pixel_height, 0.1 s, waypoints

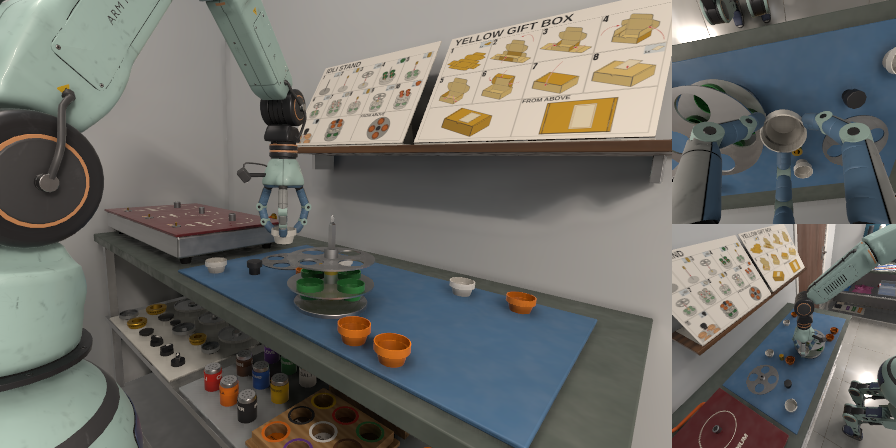R -111 141 769, 0 100 1, -12 -1 99, 48, tips 0 -32 146, 27 16 146, -29 16 146. Base. Camera 291, 0 17 99, 100 -2 0

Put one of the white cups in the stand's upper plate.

R299222164499497500485t500509497i489493496m511494496 B500500500
